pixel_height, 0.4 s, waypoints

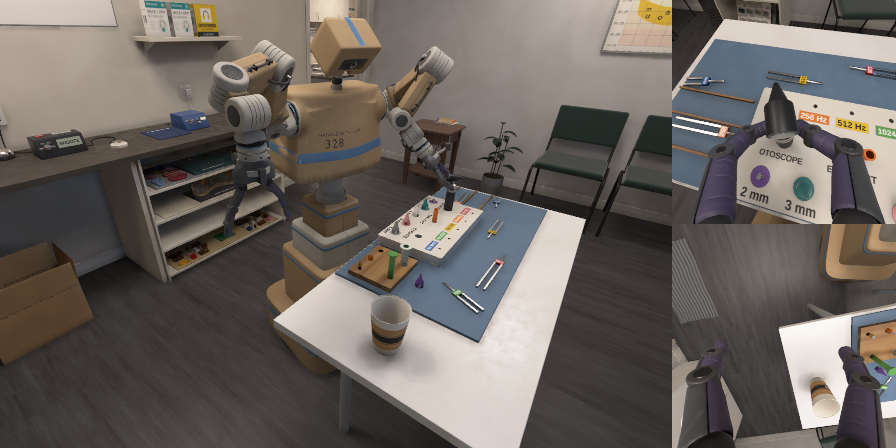R -166 383 694, 0 100 0, 78 0 62, 126, tips 0 -74 146, 0 74 147. L 427 491 1177, 65 71 -26, -38 0 -93, 24, tips 0 18 145, 0 -22 146. Base. Camera 634, 1 49 87, 100 -2 0

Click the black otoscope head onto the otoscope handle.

R258219251500500500500 L450184143500500500507t500504500i500496500
